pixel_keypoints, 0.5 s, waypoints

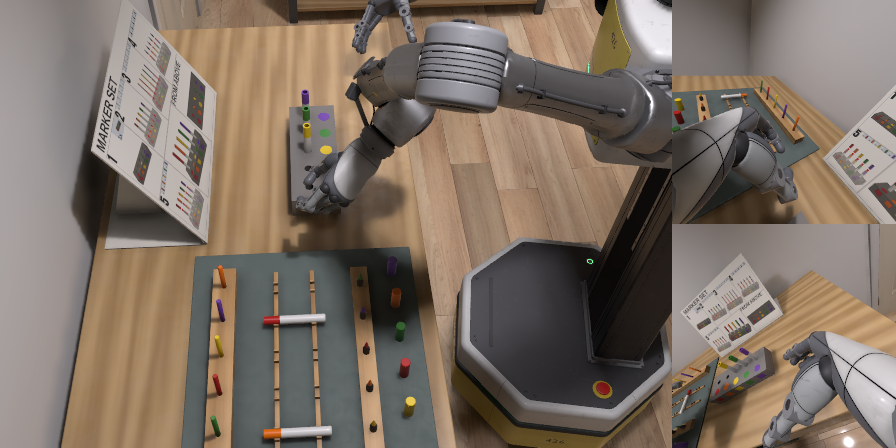R 101 -387 1589, -10 97 -23, -88 2 47, 104, tips 9 -10 133, 25 112 135, 6 113 135, -11 113 131. L -58 -57 1328, -68 25 69, 25 -81 54, 13, tips 16 -30 122, 18 -72 124, 7 -47 80, -11 -44 72. Base. Camera 1145, 0 -62 -78

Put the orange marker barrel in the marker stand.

R552150499574220499521230499i500500500m500500500r500500500 L475549395460589415458616413t500500500i500500500m500500500r500500500 B500500500
